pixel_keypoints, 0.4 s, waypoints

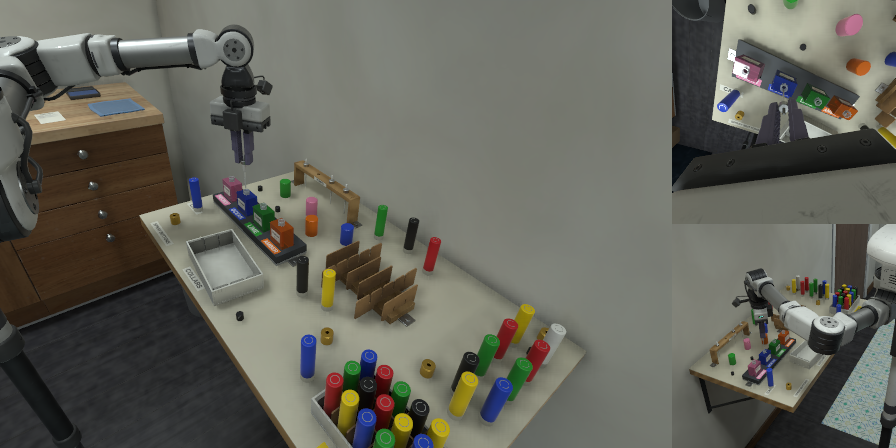R -201 -145 831, -7 82 57, 97 20 -17, 13. Base. Camera 521, 7 -82 -56

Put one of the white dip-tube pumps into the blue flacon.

R405329512404409509413410512 B500500500
